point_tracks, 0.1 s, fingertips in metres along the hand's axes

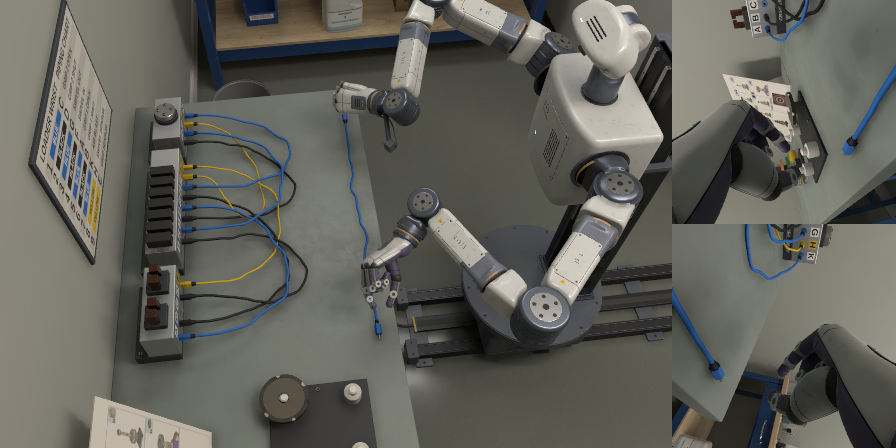R 27 -331 1718, -13 -37 92, -99 4 -12, 9, tips 15 30 124, 15 64 125, 6 44 74, -10 40 66, -21 39 60. L 95 165 1374, 5 100 -3, 99 -5 12, 9, tips 15 -29 124, 15 -64 125, 7 -43 74, -10 -40 66, -21 -39 60. Base. Camera 1322, -2 -57 -82
0: (352.2, 107.3, 1.607)
1: (350.9, 97.6, 1.719)
2: (339.8, 97.8, 1.716)
3 thumb: (0.015, 0.030, 0.124)
4 index: (0.015, 0.064, 0.125)
5 middle: (0.006, 0.044, 0.074)
6 ring: (-0.010, 0.040, 0.066)
7 little: (-0.021, 0.039, 0.060)
10: (377.1, 244.3, 1.377)
11: (386.9, 300.6, 1.375)
12: (373.3, 301.5, 1.372)
13 thumb: (0.015, -0.029, 0.124)
14 index: (0.015, -0.064, 0.125)
15 middle: (0.007, -0.043, 0.074)
16 ring: (-0.010, -0.040, 0.066)
17 little: (-0.021, -0.039, 0.060)
base: (0.000, 0.000, 0.000)

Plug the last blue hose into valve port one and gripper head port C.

0: (350.8, 119.5, 1.639)
1: (350.3, 109.2, 1.751)
2: (339.4, 109.3, 1.748)
10: (374.5, 254.3, 1.410)
11: (384.1, 309.3, 1.408)
12: (370.7, 310.2, 1.405)
14 index: (0.015, -0.064, 0.126)
15 middle: (0.007, -0.043, 0.075)
16 ring: (-0.010, -0.039, 0.065)
17 little: (-0.021, -0.040, 0.059)
